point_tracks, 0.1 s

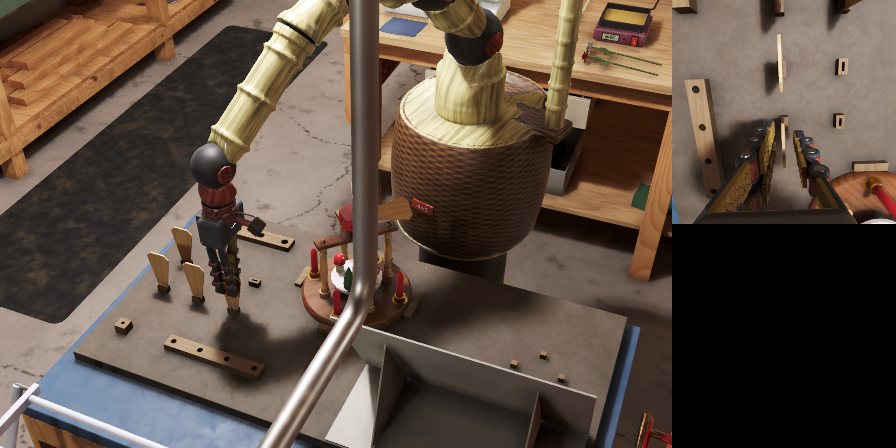R -212 115 1699, 3 79 62, 41 -57 71, 21. Base. Camera 1245, -3 -78 -62
0: (221.9, 234.0, 1.625)
1: (223.7, 287.3, 1.685)
2: (233.9, 274.4, 1.714)
base: (0.000, 0.000, 0.000)

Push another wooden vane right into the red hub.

0: (222.1, 234.1, 1.626)
1: (226.4, 284.0, 1.693)
2: (231.4, 277.8, 1.707)
